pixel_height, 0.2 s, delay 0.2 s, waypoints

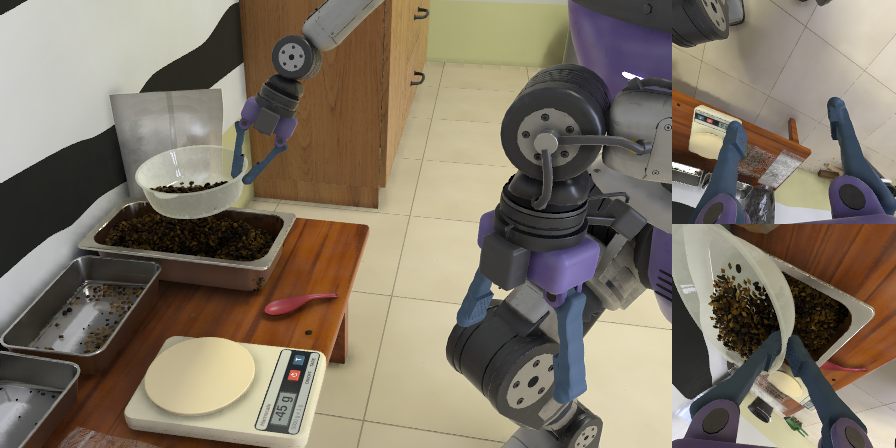R -157 469 970, -45 87 -20, 89 43 -14, 2. L 157 378 433, 0 100 0, 54 0 -84, 100. Camera 636, 0 51 86, 100 1 0

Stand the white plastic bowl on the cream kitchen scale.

R243192167499500500498 L510361258
